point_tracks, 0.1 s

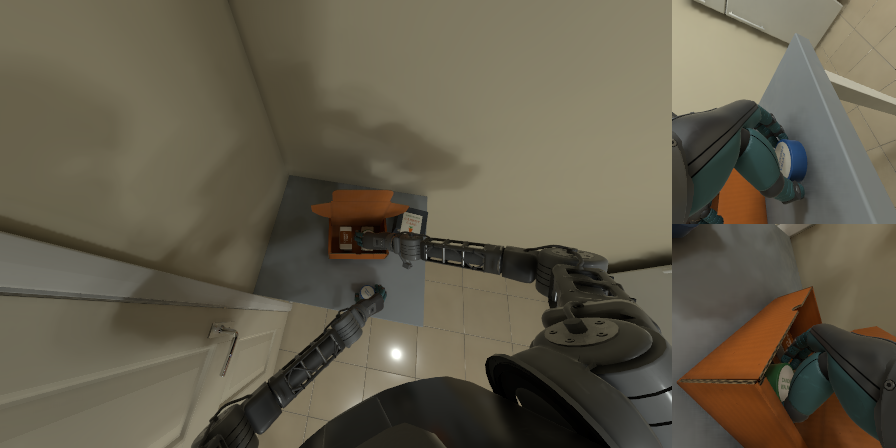R 133 54 913, -5 -21 98, -100 7 -3, 67, tips 15 5 125, 21 87 126, 4 87 126, -13 87 121. L 122 268 854, -8 -20 98, -99 12 -5, 61, tips 15 -6 125, 21 -81 125, 4 -83 125, -13 -83 122. Base. Head -24 68. Camera 912, 0 -38 -93
0: (373.9, 245.3, 0.796)
1: (378.1, 235.5, 0.915)
2: (356.9, 237.1, 0.912)
3: (0.015, 0.005, 0.125)
4: (0.021, 0.087, 0.126)
5: (0.004, 0.087, 0.126)
6: (-0.013, 0.087, 0.121)
10: (374.7, 311.7, 0.737)
11: (356.5, 294.7, 0.852)
12: (377.3, 291.7, 0.856)
13: (0.015, -0.006, 0.125)
14: (0.021, -0.081, 0.125)
15: (0.004, -0.083, 0.125)
16: (-0.013, -0.083, 0.122)
base: (0.000, 0.000, 0.000)
head: (-0.425, 1.186)

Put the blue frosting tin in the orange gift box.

0: (373.9, 245.3, 0.796)
1: (378.0, 235.5, 0.915)
2: (357.0, 237.1, 0.912)
3: (0.015, 0.006, 0.125)
4: (0.021, 0.088, 0.125)
5: (0.004, 0.088, 0.126)
6: (-0.013, 0.088, 0.121)
10: (374.7, 311.7, 0.737)
11: (357.4, 294.6, 0.852)
12: (376.3, 291.9, 0.856)
13: (0.015, -0.010, 0.125)
14: (0.021, -0.076, 0.125)
15: (0.004, -0.078, 0.125)
16: (-0.013, -0.078, 0.122)
